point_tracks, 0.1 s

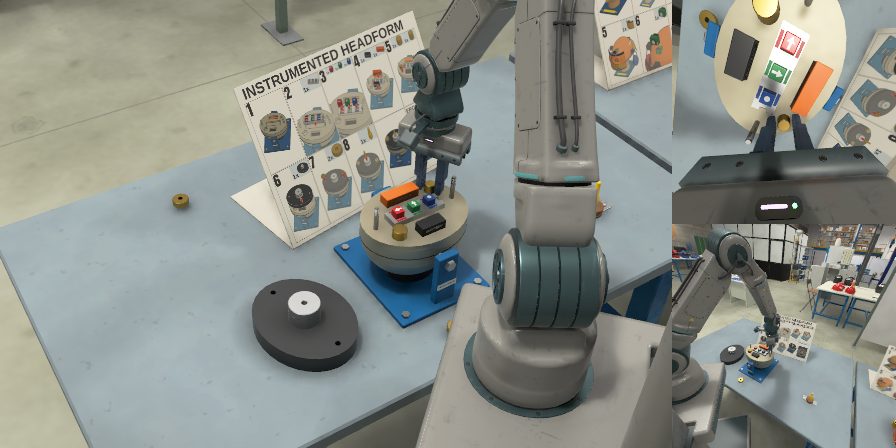R 158 -68 1483, 0 74 67, -88 -32 35, 23. Base. Camera 1079, 1 -75 -66
0: (434.5, 124.4, 1.402)
1: (440.6, 186.7, 1.475)
2: (417.4, 178.9, 1.490)
base: (0.000, 0.000, 0.000)

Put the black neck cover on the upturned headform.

0: (434.7, 122.3, 1.400)
1: (440.8, 184.8, 1.472)
2: (417.6, 177.1, 1.488)
